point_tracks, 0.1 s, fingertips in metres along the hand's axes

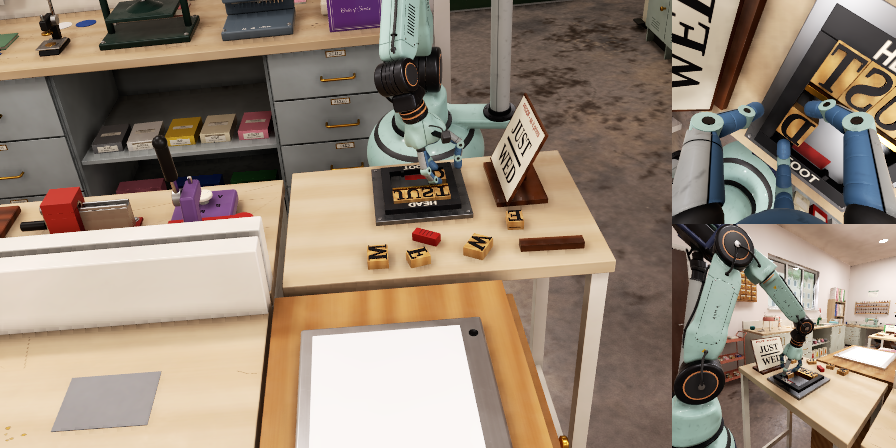R 242 -124 1691, 46 73 51, -89 38 25, 54, tips 0 -34 147, 31 18 146, -30 18 146. Base. Camera 904, -10 -83 -55
0: (420.5, 126.3, 1.631)
1: (456.7, 161.8, 1.682)
2: (426.5, 174.9, 1.701)
3 thumb: (0.000, -0.034, 0.147)
4 index: (0.031, 0.018, 0.146)
5 middle: (-0.030, 0.018, 0.146)
base: (0.000, 0.000, 0.000)

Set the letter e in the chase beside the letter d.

0: (420.4, 124.7, 1.629)
1: (456.6, 160.3, 1.680)
2: (426.4, 173.4, 1.698)
3 thumb: (0.000, -0.035, 0.147)
4 index: (0.030, 0.018, 0.146)
